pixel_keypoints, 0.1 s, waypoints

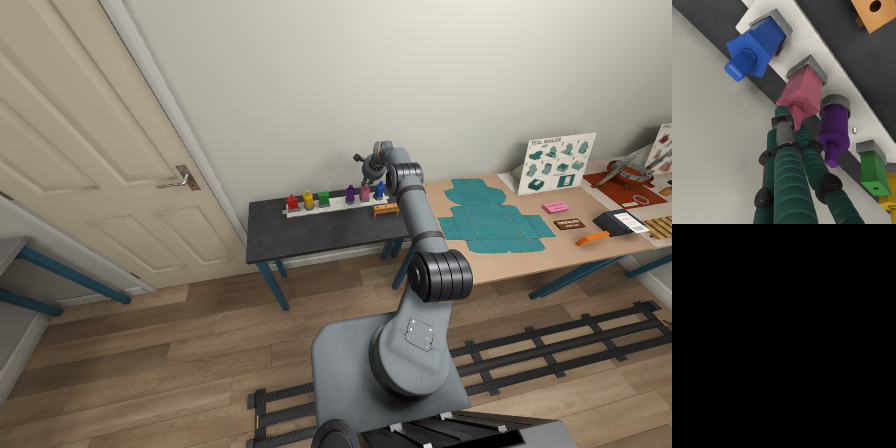R 150 -211 1123, -9 19 98, 18 97 -17, 21. Base. Head -9 52. Camera 882, 0 -62 -79

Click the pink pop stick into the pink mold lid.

R534421501527429502529445499 B500500500 E497498
